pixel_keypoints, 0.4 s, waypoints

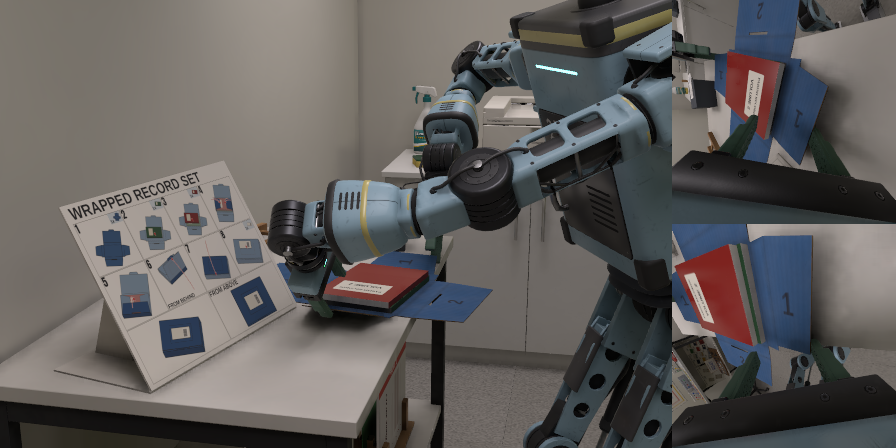R 200 56 1906, -13 93 -34, 22 36 91, 70. L -7 118 1616, 31 53 79, -29 84 -45, 70. Base. Camera 564, -1 -97 -24

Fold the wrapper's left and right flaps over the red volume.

R596460507584525507591550502 L473548500488631501503567499 B500500500
